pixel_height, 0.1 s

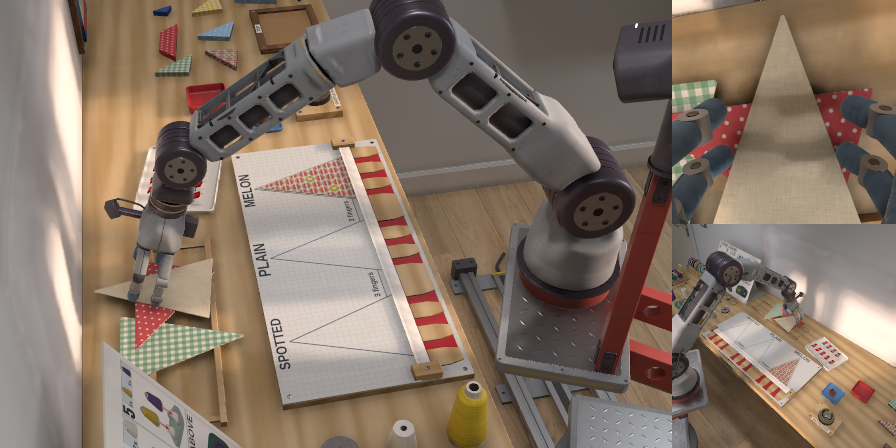R -300 1026 1043, -31 95 -4, -7 1 100, 76, tips 18 -46 147, 18 46 147, -18 46 147, -18 -46 147. Base. Camera 1074, 0 66 75, 100 -1 0

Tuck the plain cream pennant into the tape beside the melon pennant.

R146272053500500500497t500503498i500497498m500496498r500504498 B500500500
